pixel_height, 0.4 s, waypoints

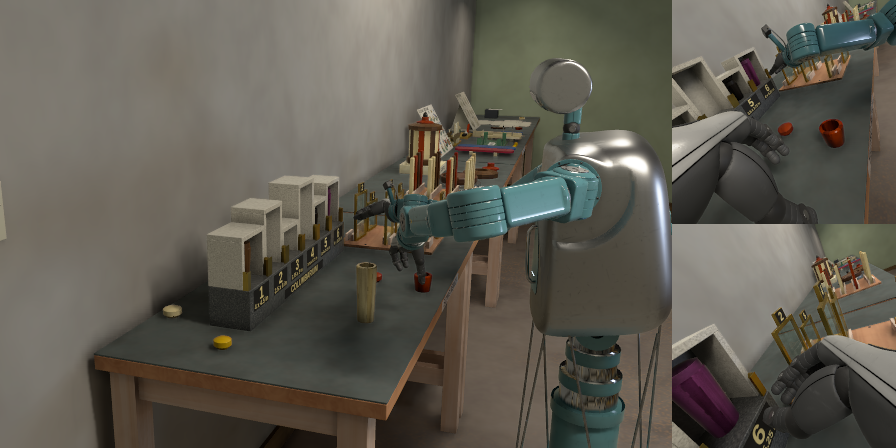R 76 490 2034, -88 37 29, 31 1 95, 15, tips 15 32 124, 21 62 125, 5 62 125. L 187 521 1604, 22 93 28, 45 16 -88, 65, tips 15 -7 125, 21 -87 125, 4 -87 126. Base. Camera 612, 0 25 97, 100 -1 0

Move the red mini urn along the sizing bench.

R375212131500500500499t500500500m500500500 L416274069526462476501t500500500i500500500m500500500 B500500500
